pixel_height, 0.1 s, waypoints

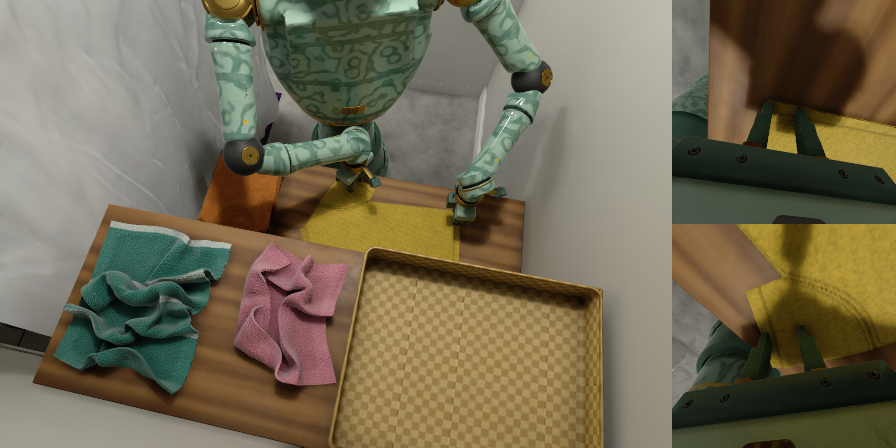R 22 1187 604, 0 100 -1, -63 0 -78, 33. L 310 1187 497, 0 100 -1, -13 -1 -99, 28. Base. Camera 1202, -2 93 37, 100 3 0

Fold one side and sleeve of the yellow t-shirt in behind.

R353183013500500500494 L456216012501499499494 B500500500
